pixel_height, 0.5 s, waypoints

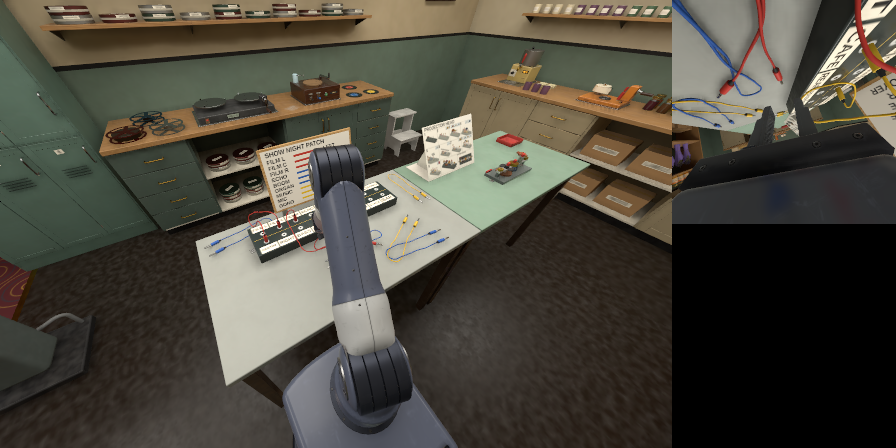R 66 665 669, 48 63 60, -73 -9 68, 31. Base. Head -31 45. Camera 762, 0 71 70, 100 0 0

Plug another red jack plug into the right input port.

R351225076493495492500 B500500500
